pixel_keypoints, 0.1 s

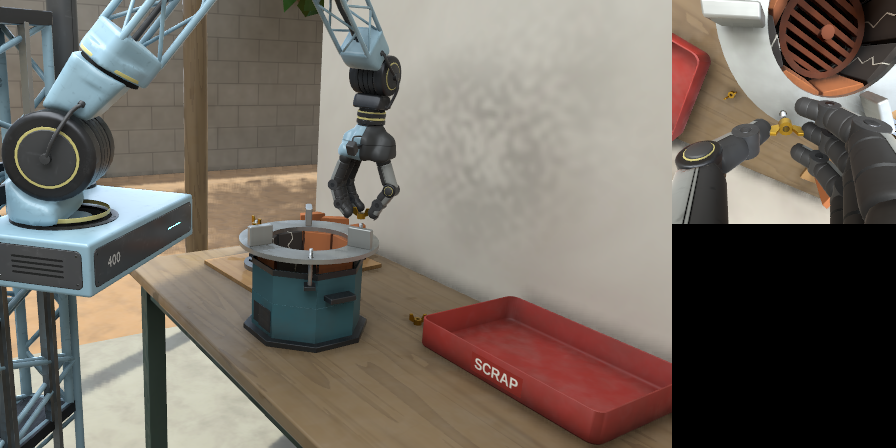R 57 -36 1421, -8 96 27, -88 -19 42, 33, tips 0 -27 175, 30 20 177, 0 30 179, -30 20 177. Base. Camera 576, 5 -96 -26

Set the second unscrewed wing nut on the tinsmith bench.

R535384513537469516522464510t500503499i500502500m500492498r500500500 B500500500
